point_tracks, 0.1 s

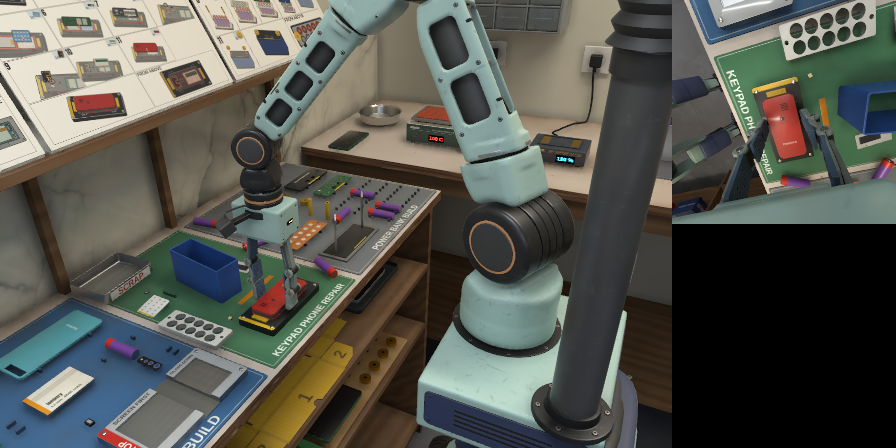R -110 121 1007, 4 88 47, -87 -20 44, 57. Base. Camera 623, -4 -88 -47
0: (266.8, 232.0, 0.950)
1: (291.5, 295.9, 0.990)
2: (255.9, 285.2, 1.024)
base: (0.000, 0.000, 0.000)

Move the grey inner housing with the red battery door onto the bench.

0: (266.9, 233.1, 0.951)
1: (291.6, 296.9, 0.991)
2: (256.0, 286.1, 1.025)
